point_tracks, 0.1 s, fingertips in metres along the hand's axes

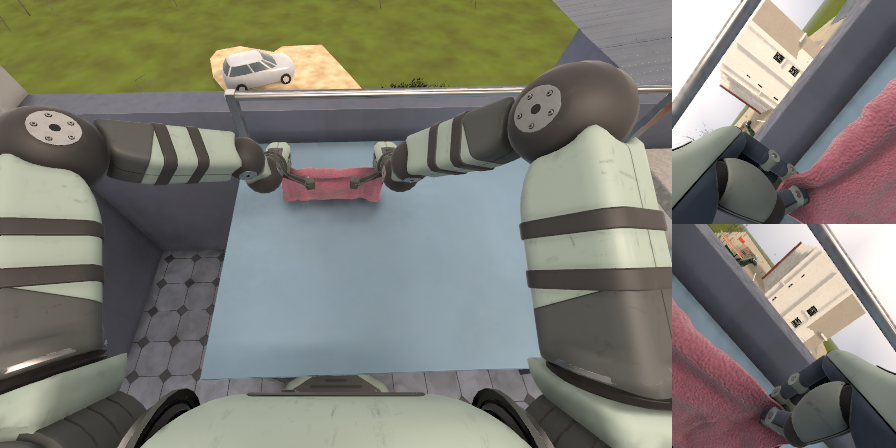R 107 -148 728, -1 24 97, -1 -97 24, 0, tips 13 29 104, 18 42 105, 4 40 105, -10 38 100. L -126 -146 726, -1 23 97, 1 97 -23, 0, tips 13 -27 104, 18 -39 105, 3 -39 106, -9 -35 100. Base. Head 0 57. Camera 1474, 0 -54 -84
0: (385.0, 141.9, 0.612)
1: (376.5, 169.5, 0.726)
2: (376.2, 162.3, 0.731)
3 thumb: (0.013, 0.029, 0.104)
4 index: (0.018, 0.042, 0.105)
5 middle: (0.004, 0.040, 0.105)
6 ring: (-0.010, 0.038, 0.100)
10: (277.1, 142.6, 0.609)
11: (286.0, 169.9, 0.723)
12: (286.2, 162.7, 0.728)
13 thumb: (0.013, -0.027, 0.104)
14 index: (0.018, -0.039, 0.105)
15 middle: (0.003, -0.039, 0.106)
16 ring: (-0.009, -0.035, 0.100)
base: (0.000, 0.000, 0.000)
head: (0.000, 1.000)

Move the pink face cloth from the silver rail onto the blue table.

0: (384.8, 151.2, 0.620)
1: (376.5, 176.2, 0.735)
2: (376.2, 169.1, 0.739)
3 thumb: (0.018, 0.065, 0.084)
4 index: (0.014, 0.017, 0.091)
5 middle: (0.004, 0.029, 0.099)
6 ring: (-0.010, 0.039, 0.100)
10: (277.6, 151.7, 0.617)
11: (286.4, 176.5, 0.733)
12: (286.5, 169.3, 0.737)
13 thumb: (0.018, -0.063, 0.084)
14 index: (0.015, -0.017, 0.091)
15 middle: (0.005, -0.026, 0.098)
16 ring: (-0.009, -0.034, 0.100)
